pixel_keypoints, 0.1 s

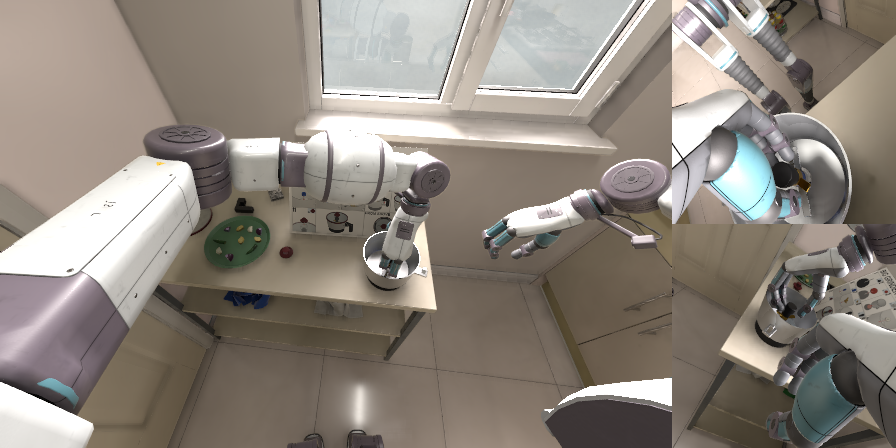R 429 69 633, 0 62 78, -98 -16 13, 33, tips 22 31 153, 34 84 154, 9 85 154. L 153 84 697, 8 42 91, 28 -88 38, 35, tips 22 -30 153, 33 -86 155, 9 -85 154. Base. Camera 1521, 0 -63 -78

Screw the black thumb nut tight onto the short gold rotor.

R697495500681543500655537501t500500500i500500500m500500500 L560520500556532497552555503t499494501i501508500m500506501
